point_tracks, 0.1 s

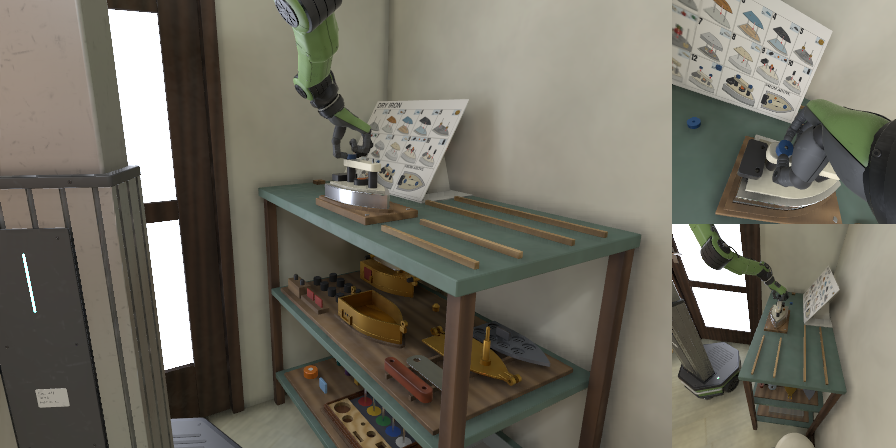R 41 -161 1106, -1 91 41, 96 -11 27, 11, tips 16 28 106, 18 63 108, 6 44 73, -10 40 65. Base. Camera 1050, -1 -97 -26
0: (352.7, 110.5, 1.058)
1: (345.6, 159.4, 1.102)
2: (357.0, 158.6, 1.111)
3: (0.016, 0.028, 0.106)
4: (0.018, 0.063, 0.108)
5: (0.006, 0.044, 0.073)
6: (-0.010, 0.040, 0.065)
base: (0.000, 0.000, 0.000)

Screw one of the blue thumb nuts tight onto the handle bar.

0: (351.1, 110.5, 1.058)
1: (347.1, 159.0, 1.107)
2: (355.1, 159.1, 1.105)
3: (0.019, 0.047, 0.097)
4: (0.021, 0.047, 0.099)
5: (0.006, 0.044, 0.070)
6: (-0.010, 0.040, 0.062)
